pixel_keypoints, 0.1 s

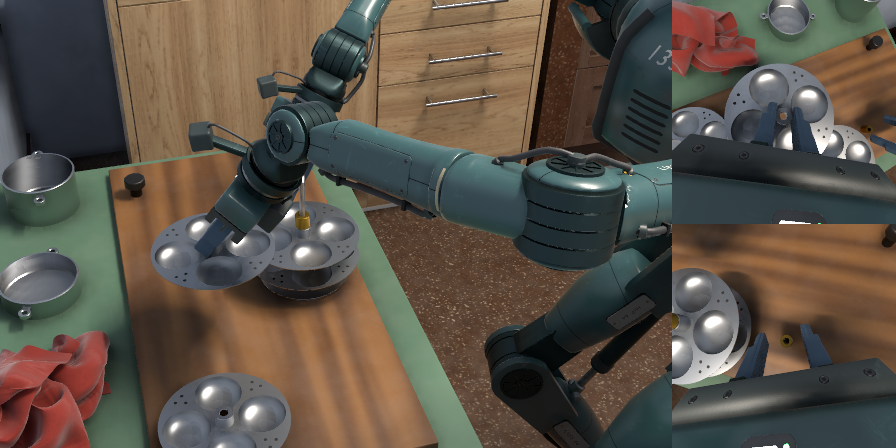R -87 -50 1333, -44 88 20, -64 -46 61, 44. L -147 17 1108, -54 54 65, 34 -57 75, 20. Base. Camera 1611, 0 -80 -60

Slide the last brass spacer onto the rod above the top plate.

R475334500 L438372484391455479384470492 B500500500
